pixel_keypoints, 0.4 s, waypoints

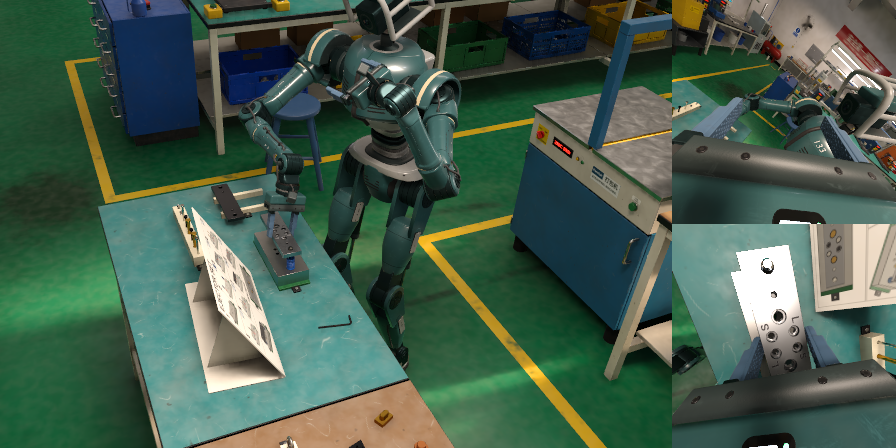R -163 27 2095, -16 95 27, -88 -1 -47, 58. L 31 -373 1810, -57 -41 71, 74 -64 22, 110. Base. Camera 1367, 4 -81 -59

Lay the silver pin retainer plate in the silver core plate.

R450460505455518503434518506 L540299500530258500492303500 B500500500
